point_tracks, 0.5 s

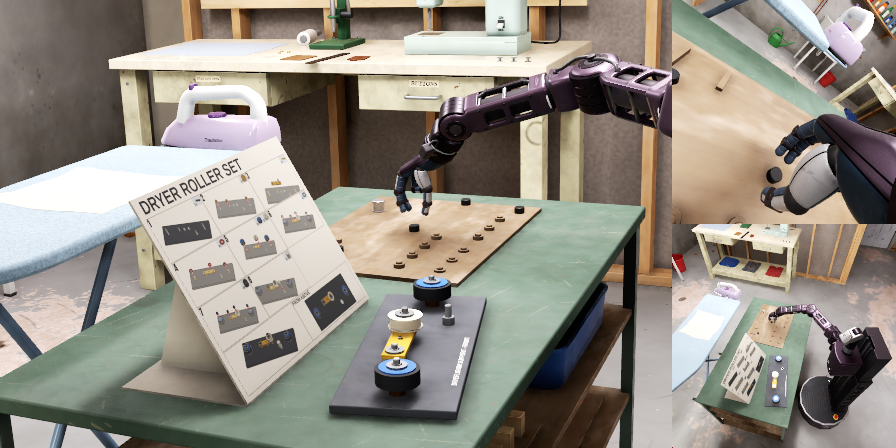R 150 -31 2116, 5 96 26, -69 -15 71, 35, tips 13 16 104, 20 63 106, 5 63 105, -8 34 56, -18 33 51. Base. Camera 609, -5 -96 -27
0: (412.2, 144.2, 2.085)
1: (425.1, 208.7, 2.097)
2: (403.5, 204.5, 2.136)
3: (0.013, 0.016, 0.104)
4: (0.020, 0.063, 0.106)
5: (0.005, 0.063, 0.105)
6: (-0.008, 0.034, 0.056)
7: (-0.018, 0.033, 0.051)
base: (0.000, 0.000, 0.000)

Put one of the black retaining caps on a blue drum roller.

0: (410.5, 151.4, 2.115)
1: (422.6, 215.1, 2.126)
2: (402.5, 210.4, 2.167)
3: (0.012, 0.016, 0.104)
6: (-0.008, 0.034, 0.055)
